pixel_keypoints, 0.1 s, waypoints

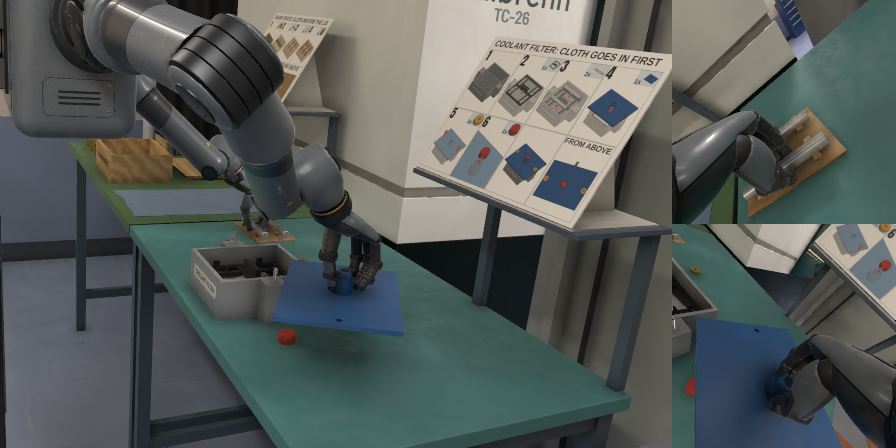R 14 92 1179, -9 96 28, 74 -12 66, 27, tips 17 23 123, 25 67 125, 6 65 125, -14 59 121. L -210 4 1879, -9 96 27, -89 4 -46, 15, tips 17 -28 123, 25 -60 125, 6 -61 124, -14 -59 122. Base. Camera 1366, 10 -96 -28

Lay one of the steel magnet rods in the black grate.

R515476499500582504515577496t505532489i498477492m500490496r500501500 L424427496417493498424492494t502479493i499511496m500503499r500505498
